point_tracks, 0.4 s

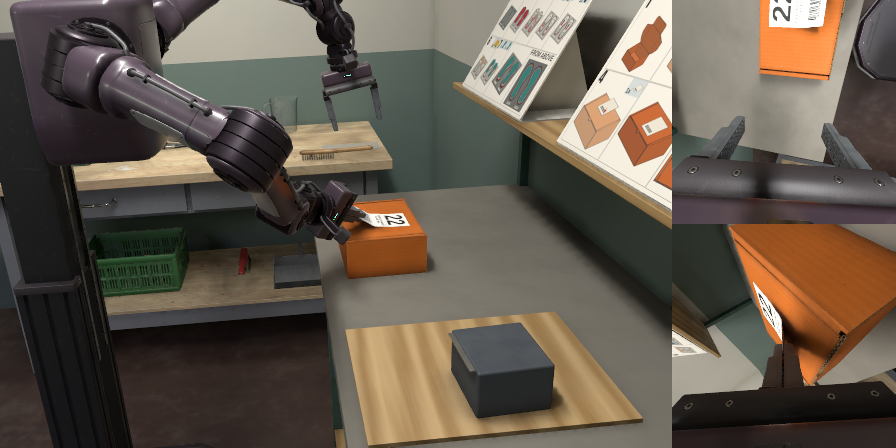R 47 -18 1368, 60 9 80, -49 83 27, 0. L 48 -240 1489, 23 90 38, -97 25 0, 92. Base. Camera 1449, -5 -93 -37
0: (322.5, 208.2, 1.272)
1: (359.7, 210.5, 1.365)
2: (354.9, 218.4, 1.371)
10: (343.8, 67.2, 1.443)
11: (332.1, 124.8, 1.489)
12: (379.3, 112.5, 1.489)
base: (0.000, 0.000, 0.000)

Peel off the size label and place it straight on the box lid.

0: (322.2, 208.5, 1.272)
1: (360.5, 208.9, 1.364)
2: (353.4, 220.7, 1.372)
10: (343.8, 67.1, 1.443)
11: (332.2, 124.8, 1.489)
12: (379.4, 112.5, 1.489)
